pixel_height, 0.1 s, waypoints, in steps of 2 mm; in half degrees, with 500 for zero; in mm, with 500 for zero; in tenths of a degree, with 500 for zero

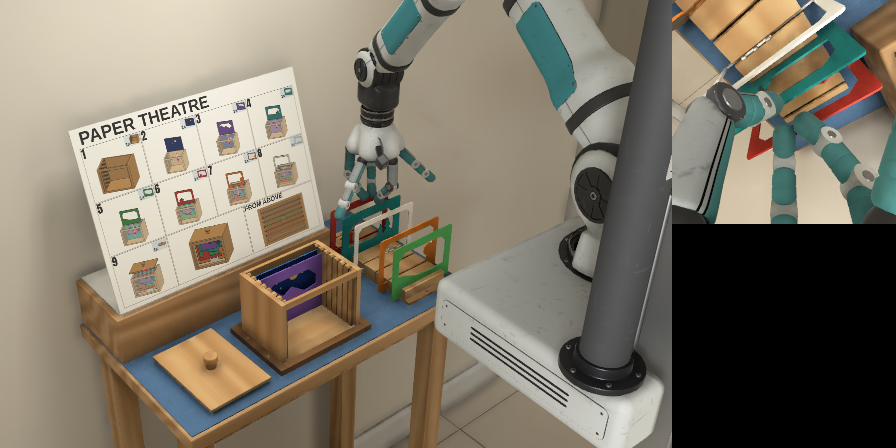R 81 812 1432, -1 100 0, -64 -1 77, 14, tips 0 -15 147, 113 -37 129, 9 12 147, -9 12 147, -113 -37 129. Base. Camera 1757, 1 52 85, 100 -1 0

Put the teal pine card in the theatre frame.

R371202463500500499501t500500500i500500500m501501501r498501501l501501501 B500500500
